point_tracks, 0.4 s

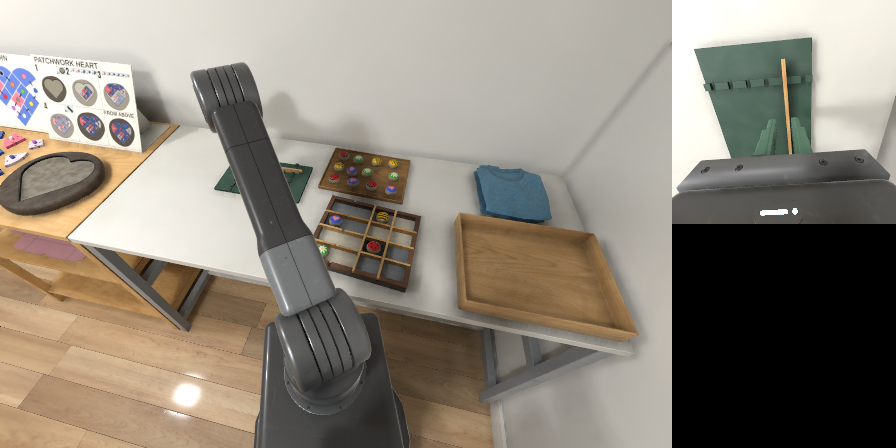R -276 -239 1002, 0 64 77, 21 -75 63, 20. Base. Camera 1513, 0 -64 -77
0: (246.7, 122.1, 0.910)
1: (252.7, 157.2, 0.989)
2: (257.1, 150.2, 1.014)
base: (0.000, 0.000, 0.000)

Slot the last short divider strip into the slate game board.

0: (246.1, 123.7, 0.922)
1: (251.9, 158.2, 1.002)
2: (256.4, 151.3, 1.027)
